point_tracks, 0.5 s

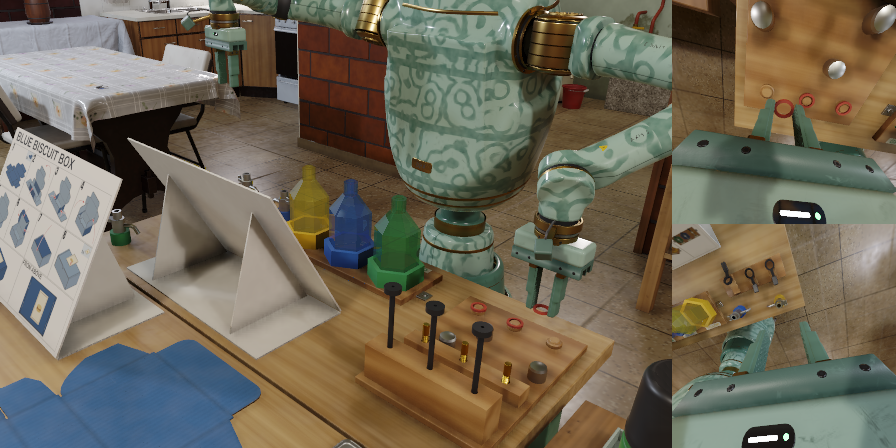R -255 -341 1420, -1 91 41, -64 -32 70, 43. L 330 128 958, -2 91 41, -72 -30 63, 26. Base. Camera 590, 1 -91 -42
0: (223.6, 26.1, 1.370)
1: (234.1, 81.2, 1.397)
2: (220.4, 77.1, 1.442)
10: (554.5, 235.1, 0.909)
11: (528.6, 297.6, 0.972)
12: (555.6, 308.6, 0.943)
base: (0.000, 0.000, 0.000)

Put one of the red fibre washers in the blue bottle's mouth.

0: (223.4, 26.2, 1.370)
1: (233.9, 81.3, 1.397)
2: (220.2, 77.2, 1.442)
10: (492.9, 179.8, 0.951)
11: (479.0, 245.5, 1.007)
12: (489.5, 249.4, 0.995)
